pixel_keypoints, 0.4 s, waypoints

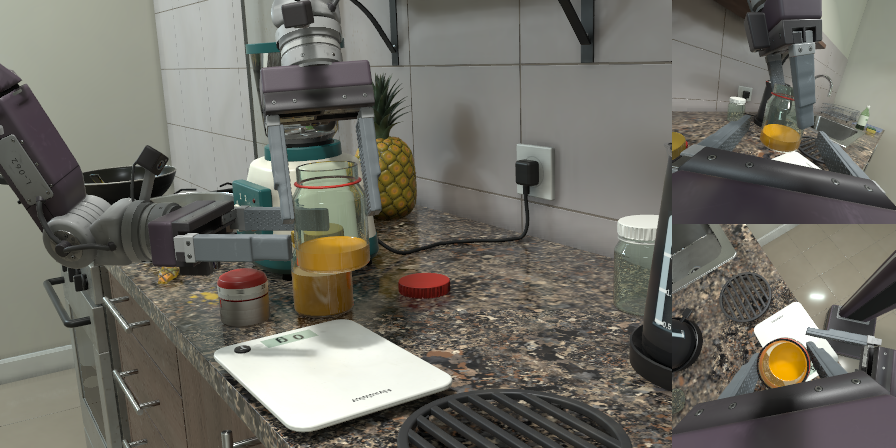R -5 -18 784, 13 97 -19, -99 10 -13, 75. L -38 9 808, 96 0 -29, -29 23 -93, 110. Camera 327, -6 -97 -22

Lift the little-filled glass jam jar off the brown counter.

R438307517491466516409478518 L359510500
